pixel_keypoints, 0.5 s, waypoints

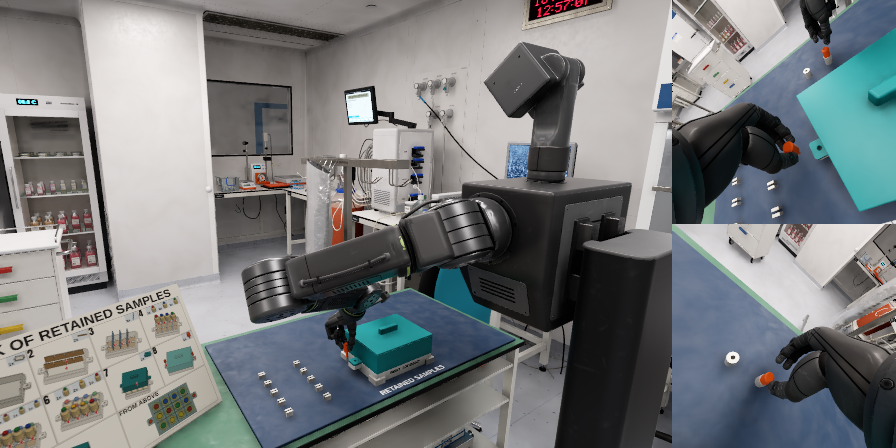R 49 276 1230, -1 100 9, -54 -8 84, 24, tips 12 21 104, 20 58 105, 5 58 105, -9 34 55, -18 33 50. L 26 311 987, 11 98 18, 64 7 -76, 10, tips 13 -27 105, 20 -50 106, 6 -49 105, -8 -35 52, -18 -33 47. Base. Camera 1515, 1 -98 -22

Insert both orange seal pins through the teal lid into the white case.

R515584502517641505511636499t500502500i500497500m500498500r500500500l500500500 L511617513519682519513679511t500495498i499503499m500502499r500500500l500500500 B500500500
